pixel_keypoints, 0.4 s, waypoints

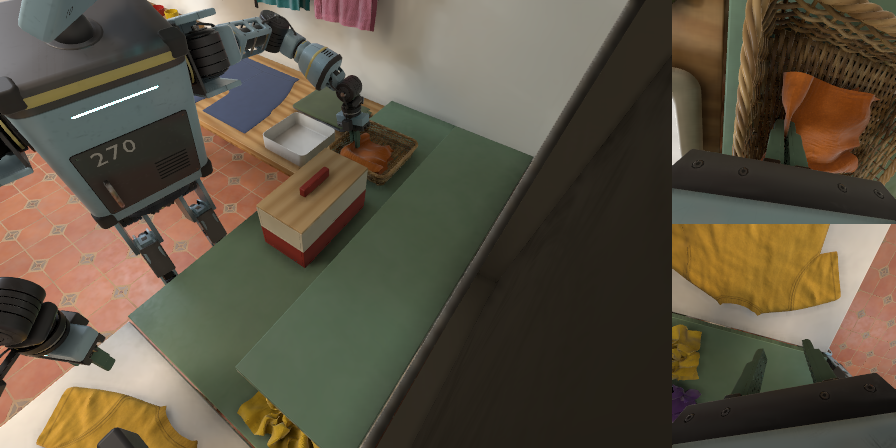R -442 247 607, -1 63 78, -99 -11 8, 50. L 75 -299 1260, 15 72 68, 79 33 -52, 3. Base. Camera 817, 1 -63 -78

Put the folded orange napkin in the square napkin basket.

R213665500 L515335500523382497514378503 B500500500
